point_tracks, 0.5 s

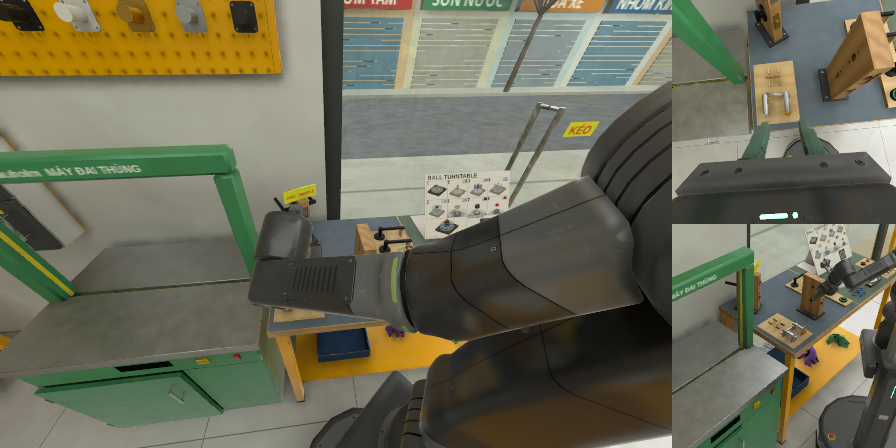R -87 109 549, -4 38 92, 100 -5 7, 42. Base. Head 47 38. Camera 706, 0 -79 -61
0: (292.9, 255.2, 0.438)
1: (286.6, 268.1, 0.547)
2: (311.9, 266.5, 0.551)
base: (0.000, 0.000, 0.000)
head: (0.821, 0.659)

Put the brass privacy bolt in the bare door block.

0: (294.0, 262.3, 0.451)
1: (287.6, 273.6, 0.559)
2: (312.4, 271.9, 0.564)
head: (0.822, 0.659)
